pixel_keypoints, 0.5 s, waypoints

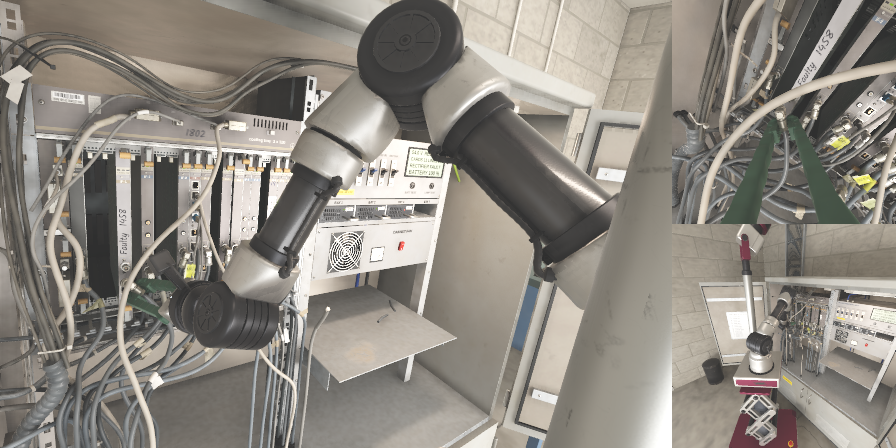R -318 111 582, -78 1 63, 43 -72 55, 7. Camera 1402, 12 -96 -24

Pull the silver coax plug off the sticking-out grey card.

R362598556317600545332574553
